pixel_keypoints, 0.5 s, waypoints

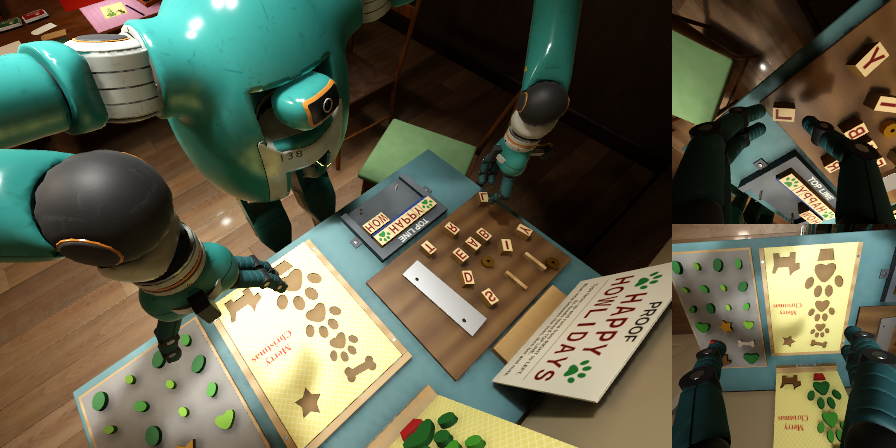R -138 113 404, 3 53 85, 78 -54 31, 126, tips 0 -75 146, 12 74 147, -12 74 147. L 362 -83 747, 3 53 85, -3 85 -53, 40, tips 0 29 146, 12 -28 147, -12 -28 147. Base. Camera 664, -3 -53 -85

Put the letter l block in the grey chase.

R352577502 L670401526651470521645437524t500500500i500500499m500500500 B500500500
